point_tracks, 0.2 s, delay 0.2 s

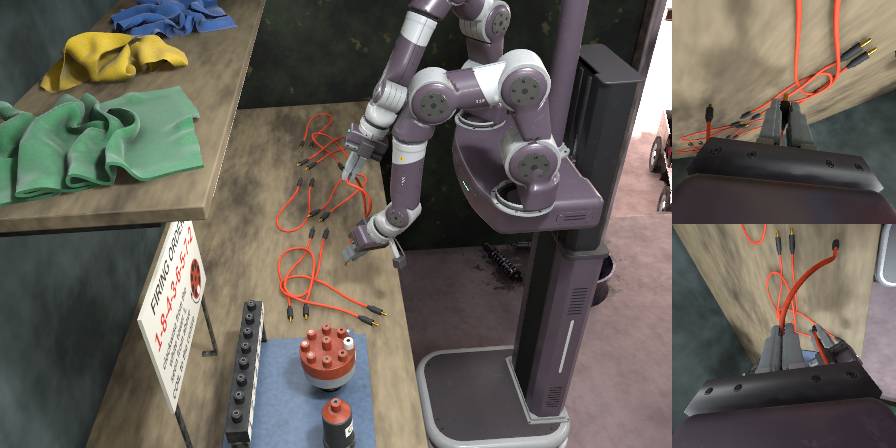R 32 -120 1428, -40 76 51, 91 36 19, 6. L 36 77 1443, -50 48 72, -79 10 -61, 14. Base. Camera 1831, -6 -81 -58
0: (369.2, 133.1, 1.367)
1: (343.1, 172.1, 1.426)
2: (352.8, 176.1, 1.431)
10: (376.3, 231.5, 1.356)
11: (344.3, 255.0, 1.433)
12: (354.8, 253.1, 1.453)
base: (0.000, 0.000, 0.000)

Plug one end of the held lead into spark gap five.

0: (371.6, 131.1, 1.367)
1: (339.0, 167.6, 1.423)
2: (361.4, 176.7, 1.435)
10: (363.3, 193.6, 1.311)
11: (333.6, 221.8, 1.389)
12: (340.5, 221.6, 1.401)
